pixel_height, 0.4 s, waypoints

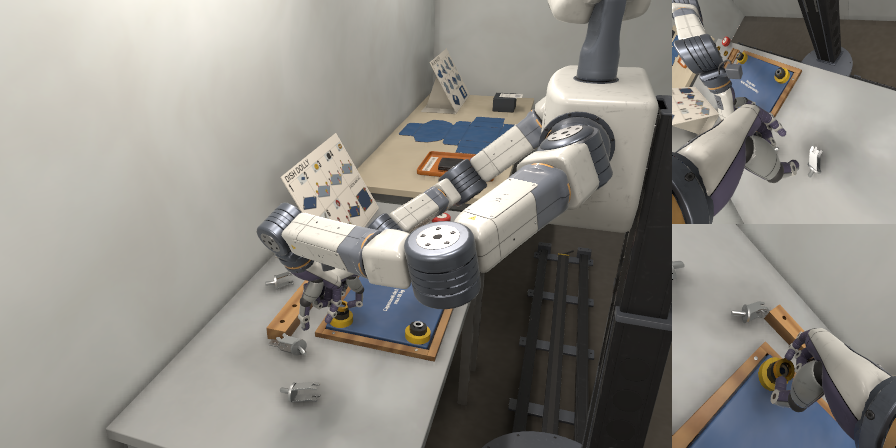R -19 786 1149, 0 100 0, -99 0 14, 17, tips 17 25 107, 18 69 107, 6 45 63, -10 42 56, -22 42 51. L -62 663 929, -19 97 -16, -71 -25 -66, 28, tips 15 -17 124, 15 -76 125, 6 -44 74, -10 -40 66, -21 -39 59. Base. Camera 847, -2 44 90, 100 4 0

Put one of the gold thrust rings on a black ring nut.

R341309053500500500485t500506497i501494498m500500500r500500500l501499501 L317319184t500500500i500501500m500500500r500500500l500500500
